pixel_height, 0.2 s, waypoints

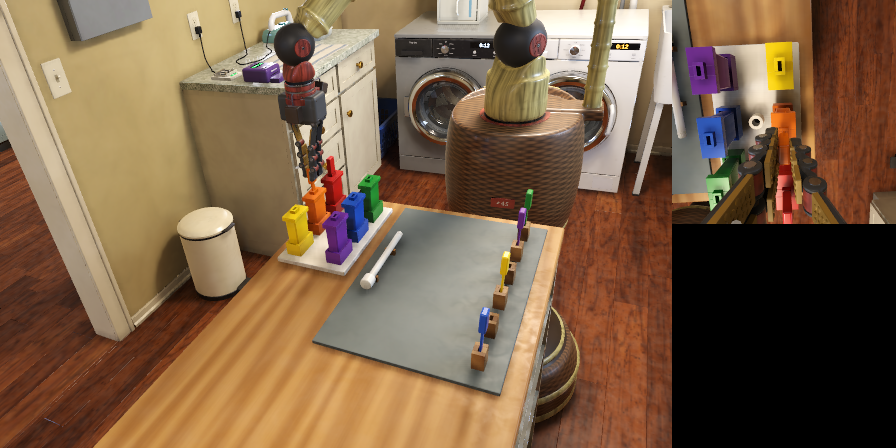R -111 535 1106, -1 100 0, -89 -1 45, 11. Base. Camera 708, -5 53 85, 100 10 0

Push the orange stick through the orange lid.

R312178147500500500489 B500500500
